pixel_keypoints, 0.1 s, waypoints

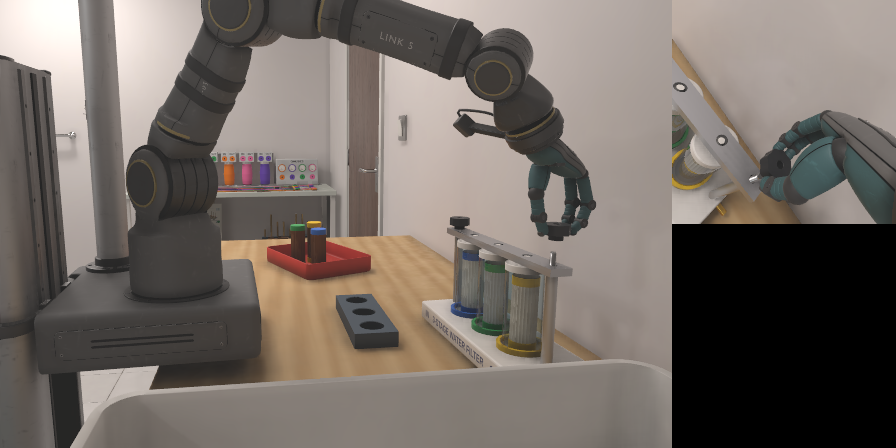R 275 3 679, 0 99 16, 93 -6 35, 27, tips 13 19 104, 20 59 105, 5 59 105. Base. Camera 328, 0 -99 -16

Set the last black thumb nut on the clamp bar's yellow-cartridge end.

R721368501704515504725512496t501515496i499492498m500492497 B500500500
